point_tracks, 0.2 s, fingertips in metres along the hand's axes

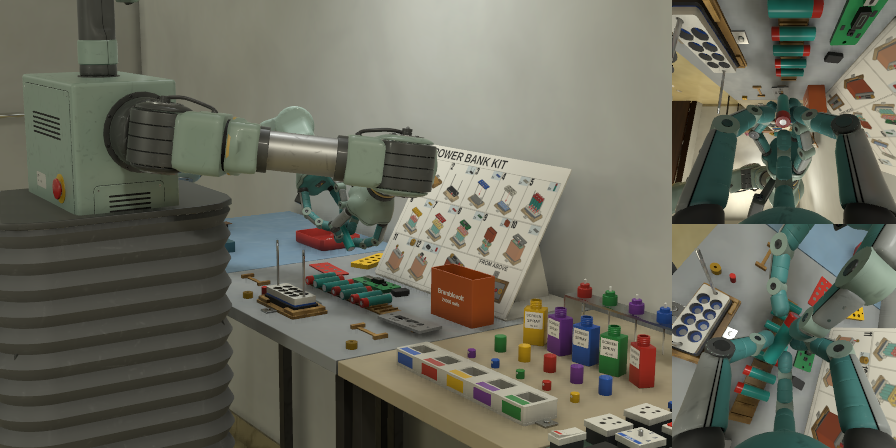R 27 23 2140, -36 57 73, 85 -11 51, 19, tips 0 -22 146, 13 9 144, -13 9 144. L 5 -8 2159, 38 80 -46, 56 19 81, 26, tips 0 21 147, 18 -10 147, -18 -10 146. Base. Camera 577, -1 -98 -20
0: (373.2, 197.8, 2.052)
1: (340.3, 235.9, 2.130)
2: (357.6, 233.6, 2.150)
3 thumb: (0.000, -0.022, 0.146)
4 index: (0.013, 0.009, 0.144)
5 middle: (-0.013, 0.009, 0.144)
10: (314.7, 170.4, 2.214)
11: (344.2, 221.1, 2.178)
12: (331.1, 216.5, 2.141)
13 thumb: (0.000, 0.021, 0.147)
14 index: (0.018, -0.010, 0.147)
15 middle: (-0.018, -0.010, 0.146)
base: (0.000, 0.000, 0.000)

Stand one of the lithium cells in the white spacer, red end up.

0: (373.3, 197.8, 2.052)
1: (343.7, 235.5, 2.134)
2: (354.4, 234.0, 2.146)
3 thumb: (0.000, -0.017, 0.144)
4 index: (0.012, 0.007, 0.144)
5 middle: (-0.012, 0.007, 0.144)
10: (314.8, 170.4, 2.214)
11: (342.9, 220.7, 2.174)
12: (332.6, 217.1, 2.145)
13 thumb: (0.000, 0.016, 0.147)
14 index: (0.014, -0.007, 0.147)
15 middle: (-0.014, -0.008, 0.146)
